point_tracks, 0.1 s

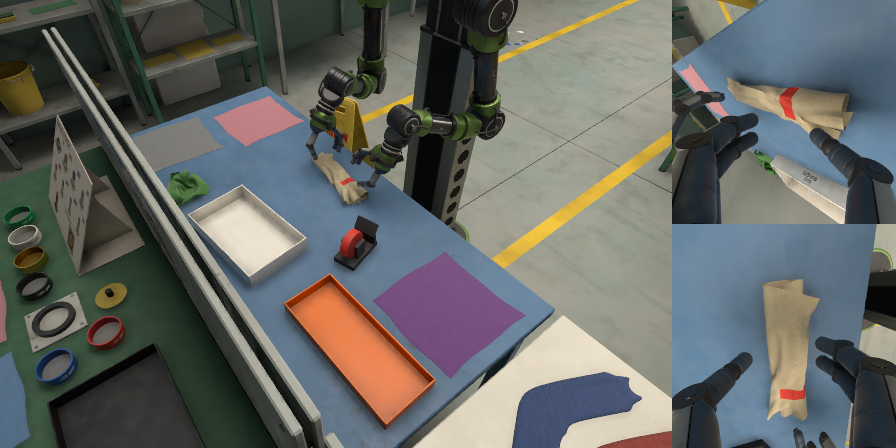R -34 -248 1440, 7 73 68, 84 -42 36, 69, tips 0 -44 146, 12 42 147, -12 42 147. L 74 -167 1350, -57 25 78, 16 97 -19, 56, tips 0 37 146, 12 -36 147, -12 -36 147. Base. Camera 944, -3 -69 -72
0: (321.8, 118.7, 1.359)
1: (314.0, 154.9, 1.424)
2: (336.0, 145.7, 1.456)
3: (0.000, -0.044, 0.146)
4: (0.012, 0.042, 0.147)
5: (-0.012, 0.042, 0.147)
10: (382.9, 157.0, 1.256)
11: (360.1, 182.2, 1.343)
12: (356.2, 159.8, 1.358)
13: (0.000, 0.037, 0.146)
14: (0.012, -0.036, 0.147)
15: (-0.012, -0.036, 0.147)
base: (0.000, 0.000, 0.000)

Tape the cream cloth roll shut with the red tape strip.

0: (321.9, 118.7, 1.360)
1: (313.9, 154.9, 1.425)
2: (336.1, 145.6, 1.457)
3: (0.000, -0.045, 0.146)
4: (0.012, 0.043, 0.147)
5: (-0.012, 0.043, 0.147)
10: (379.0, 156.3, 1.249)
11: (357.9, 183.1, 1.337)
12: (357.1, 160.1, 1.361)
13: (0.000, 0.040, 0.146)
14: (0.012, -0.038, 0.147)
15: (-0.012, -0.038, 0.147)
